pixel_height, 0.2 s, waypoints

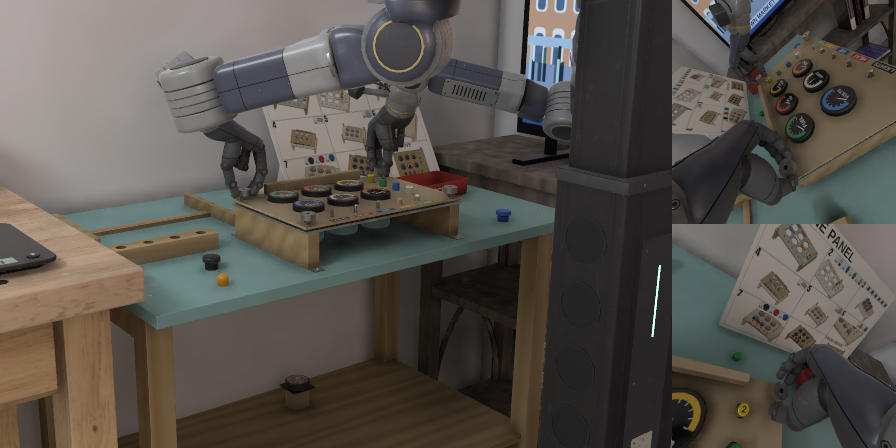R 94 407 1844, 0 100 0, -31 0 95, 33, tips 15 23 125, 24 71 126, 6 71 125, -10 41 66, -21 39 59. L -162 408 1652, -1 100 1, -79 0 -62, 18, tips 16 -29 124, 24 -62 125, 7 -62 125, -10 -43 56, -22 -41 51. Base. Camera 500, 0 27 96, 100 -1 0

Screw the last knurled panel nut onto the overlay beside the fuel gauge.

R380166093500500500488t500506500i500492500m500496500l500500500 L242188092499499500484t499483495i499507498m499508497r500500500l500500500 B501500500
